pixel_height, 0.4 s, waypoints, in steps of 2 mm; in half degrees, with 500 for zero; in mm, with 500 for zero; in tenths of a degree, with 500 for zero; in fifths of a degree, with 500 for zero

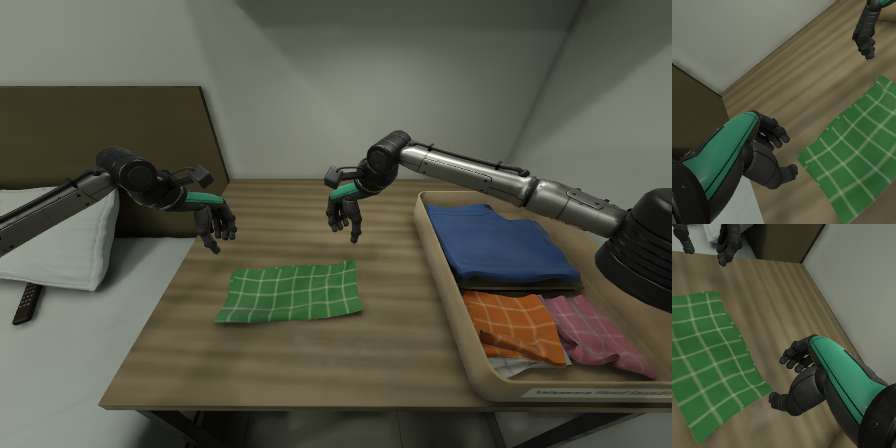R 20 395 435, 3 98 -19, -58 17 79, 47, tips 15 16 124, 21 78 125, 4 78 126, -13 78 122, -27 80 110. L -243 391 402, 14 97 -20, -17 -17 -97, 36, tips 15 -22 124, 21 -72 125, 4 -72 125, -13 -73 121, -27 -75 109. Base. Head 0 32. Camera 1283, 0 65 76, 100 0 0

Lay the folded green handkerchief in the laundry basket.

R328241440507462504508t500496500i500505500m500505500r500505500l500505500 L205238457509505493501t500500500i500500500m500500500r500500500l500500500 B500500500
